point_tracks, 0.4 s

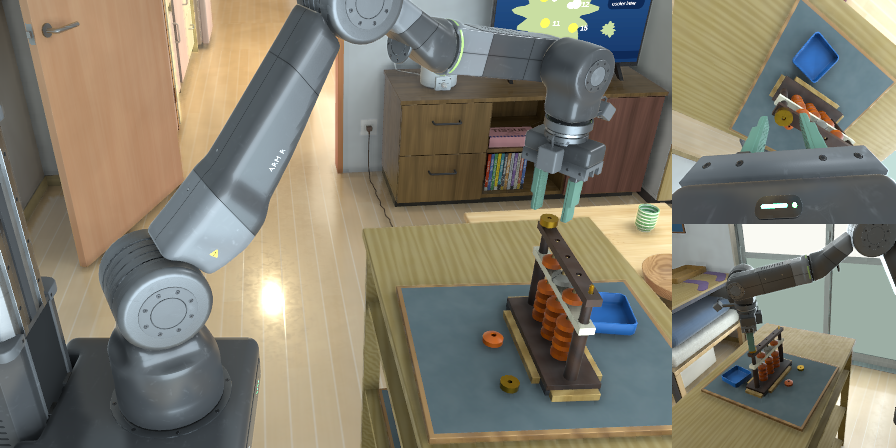R 344 -27 1058, -1 86 50, 65 39 -65, 44. Base. Camera 1534, 0 -86 -51
0: (564.7, 136.1, 0.998)
1: (534.0, 198.9, 1.080)
2: (569.0, 213.9, 1.037)
base: (0.000, 0.000, 0.000)

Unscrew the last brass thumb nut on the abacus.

0: (562.4, 146.8, 1.007)
1: (532.5, 208.3, 1.088)
2: (566.6, 223.3, 1.047)
